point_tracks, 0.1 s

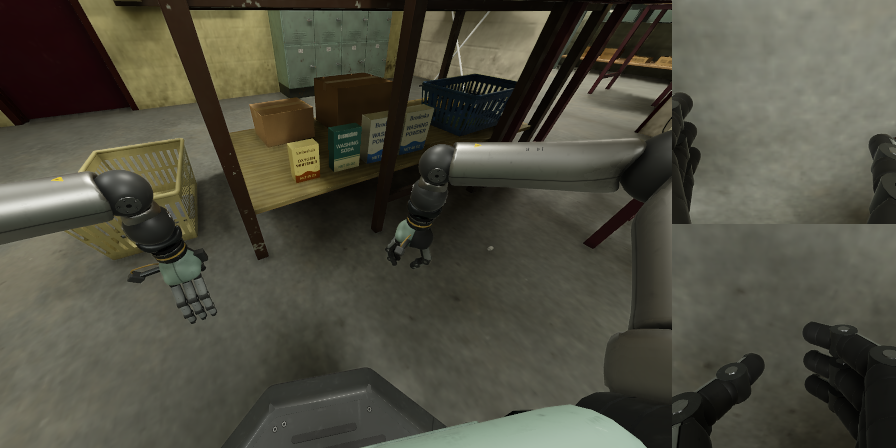R 203 105 652, 0 73 68, -81 -40 43, 29, tips 0 -24 145, 23 23 147, 0 23 146, -23 23 146. L -351 169 585, 0 72 69, -41 -63 66, 126, tips 0 76 145, 23 -74 147, 0 -74 147, -23 -74 147. Base. Camera 762, 0 -73 -69
0: (414.8, 229.7, 0.570)
1: (412.8, 263.0, 0.642)
2: (396.8, 255.0, 0.663)
3: (0.000, -0.024, 0.145)
4: (0.023, 0.023, 0.147)
5: (0.000, 0.023, 0.146)
6: (-0.023, 0.023, 0.146)
10: (178.1, 259.7, 0.502)
11: (200.2, 266.4, 0.633)
12: (200.9, 312.7, 0.537)
13: (0.000, 0.076, 0.145)
14: (0.023, -0.074, 0.147)
15: (0.000, -0.074, 0.147)
16: (-0.023, -0.074, 0.147)
base: (0.000, 0.000, 0.000)

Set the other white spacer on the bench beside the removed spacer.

0: (414.9, 229.7, 0.570)
1: (412.8, 263.0, 0.642)
2: (396.9, 255.0, 0.663)
4: (0.023, 0.022, 0.147)
5: (0.000, 0.022, 0.146)
10: (178.2, 259.7, 0.501)
11: (200.2, 266.4, 0.633)
12: (200.9, 312.7, 0.536)
base: (0.024, -0.056, 0.001)
